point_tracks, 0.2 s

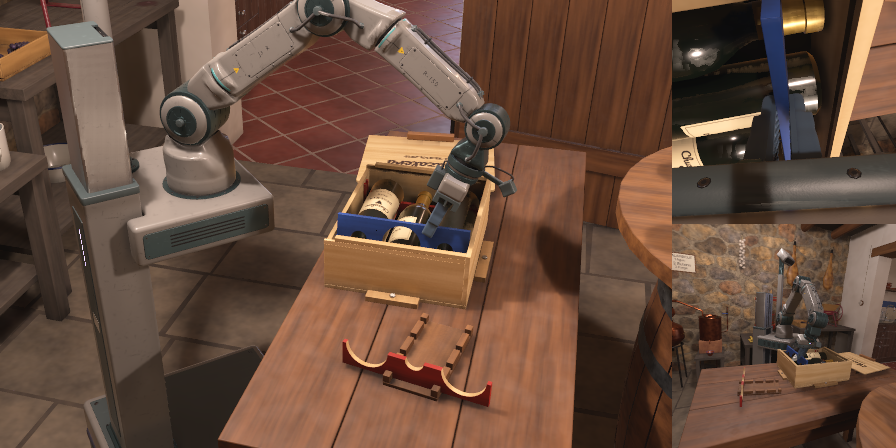R 176 8 1546, -40 80 45, -27 37 -89, 8. Base. Camera 913, 0 -86 -50
0: (459.1, 174.1, 1.492)
1: (430.5, 224.4, 1.558)
2: (428.0, 230.0, 1.534)
base: (0.000, 0.000, 0.000)

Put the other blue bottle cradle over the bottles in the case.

0: (457.9, 178.5, 1.485)
1: (429.8, 227.4, 1.555)
2: (427.9, 232.2, 1.538)
base: (0.000, 0.000, 0.001)
